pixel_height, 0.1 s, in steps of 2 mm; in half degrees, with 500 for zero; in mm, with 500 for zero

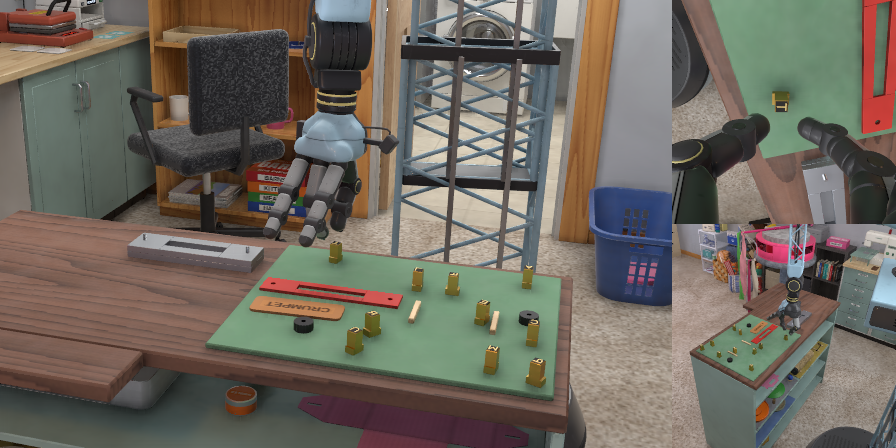R 3 486 1310, -3 100 -5, -49 -6 -87, 26, tips 0 -26 176, 30 123 158, 0 23 178, -30 123 159. Camera 1359, 1 35 94, 100 -3 0

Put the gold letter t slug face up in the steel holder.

R332228431500499500497t500502500i500502499m500498500r500502498
